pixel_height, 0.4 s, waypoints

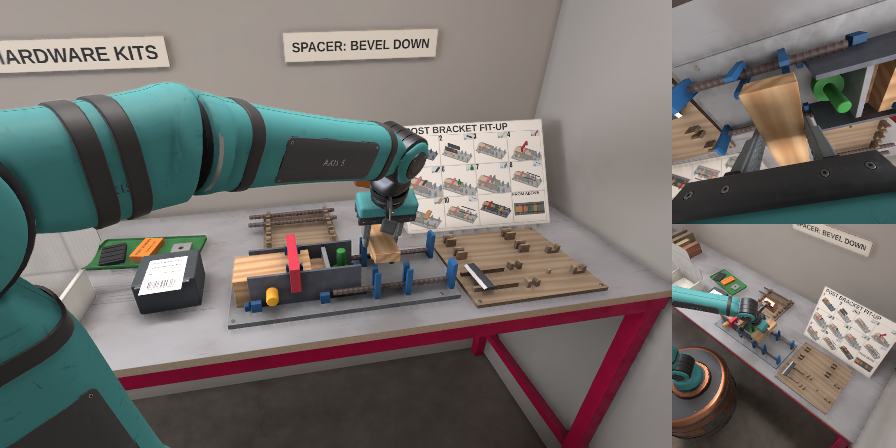R 84 408 662, -5 95 32, -99 0 -14, 51. Camera 510, -1 49 87, 100 2 0

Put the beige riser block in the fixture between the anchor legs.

R385242097500497500490
